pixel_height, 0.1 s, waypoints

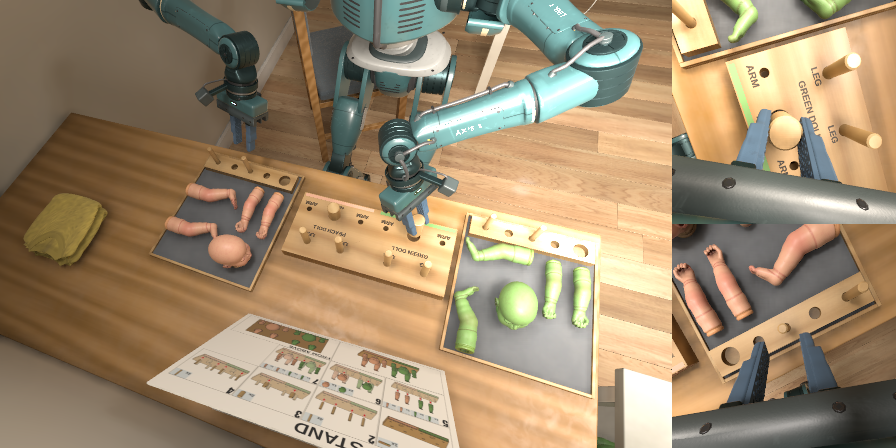R -272 636 538, -22 93 -30, -82 0 58, 32. L 115 662 319, 25 93 -28, -75 0 -67, 27. Base. Camera 755, -8 90 44, 100 8 0

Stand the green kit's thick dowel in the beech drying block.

R243141120500499500500 L416224086500500500473
